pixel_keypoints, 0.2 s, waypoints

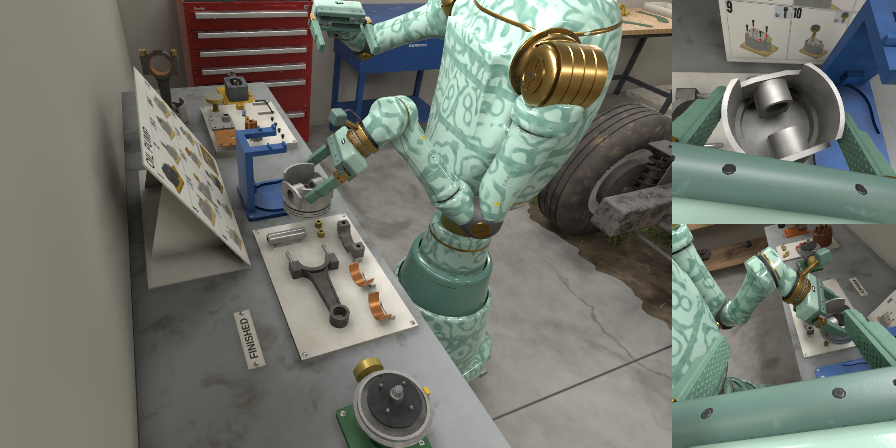R 25 -382 919, 22 88 -42, -95 9 -31, 110. L -55 -88 871, -79 54 29, -15 -63 76, 101. Base. Camera 612, 8 -77 -63

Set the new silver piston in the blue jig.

R498178500538235500482232500 L518374553473402552474443565
